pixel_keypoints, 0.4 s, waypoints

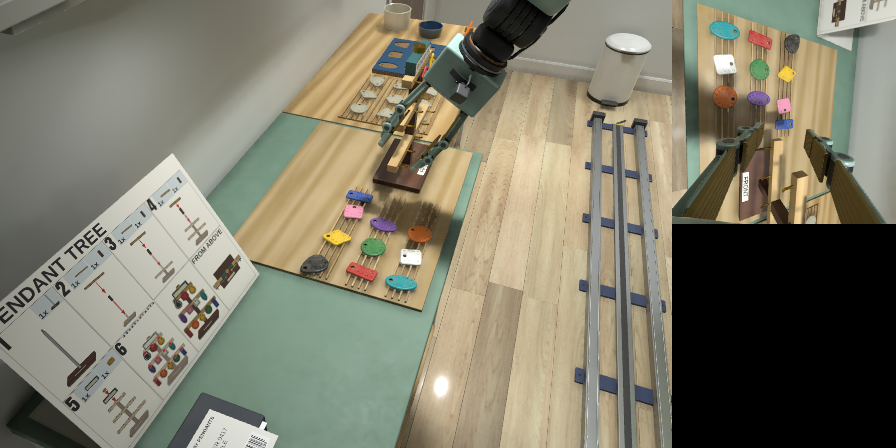R 142 -159 1079, -46 55 69, -78 -62 -3, 71. Base. Camera 1656, 0 -73 -68

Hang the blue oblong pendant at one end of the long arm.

R552352536553429532516402541 B500500500
